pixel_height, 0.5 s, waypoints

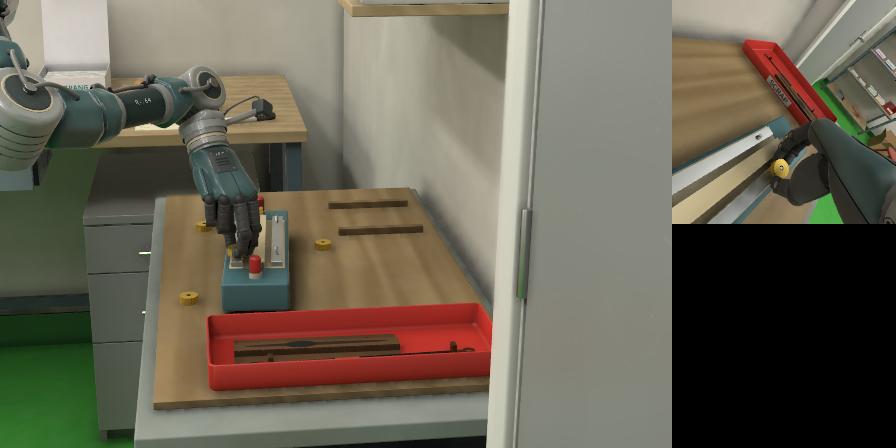R -138 542 1495, 0 100 0, 50 0 -87, 20, tips 14 28 125, 24 62 125, 6 65 126, -10 43 56, -22 42 51. Base. Camera 623, 0 32 95, 100 0 0

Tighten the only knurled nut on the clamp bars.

R236244081500501501516t500494500i500513500m500508499r500497505l501498506 B500500500
